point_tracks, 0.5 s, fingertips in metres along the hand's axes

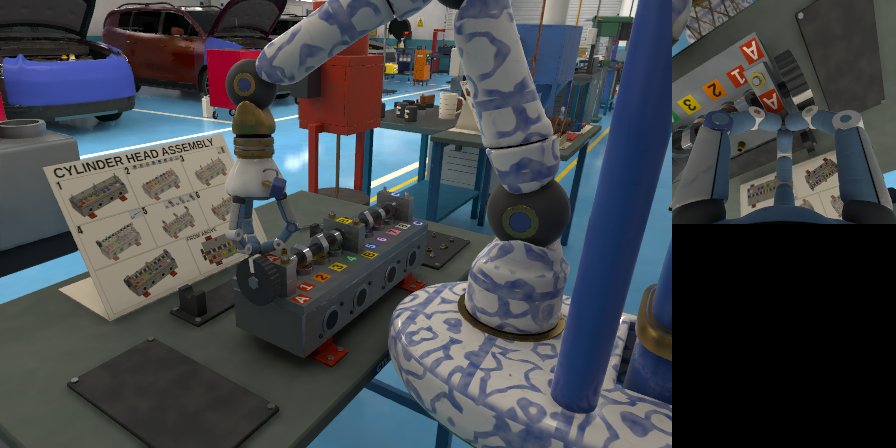R -122 44 774, 0 97 24, -100 0 2, 8, tips 0 -12 132, 10 4 132, -10 7 132. Base. Camera 507, 2 -93 -37
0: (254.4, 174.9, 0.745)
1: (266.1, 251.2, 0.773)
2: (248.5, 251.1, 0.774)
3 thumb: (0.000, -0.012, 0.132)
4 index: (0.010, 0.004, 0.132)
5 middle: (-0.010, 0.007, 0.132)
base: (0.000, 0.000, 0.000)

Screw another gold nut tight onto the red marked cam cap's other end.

0: (255.5, 174.8, 0.747)
1: (264.1, 251.4, 0.772)
2: (252.0, 250.7, 0.776)
3 thumb: (0.000, 0.004, 0.119)
4 index: (-0.011, -0.003, 0.113)
5 middle: (0.008, -0.009, 0.113)
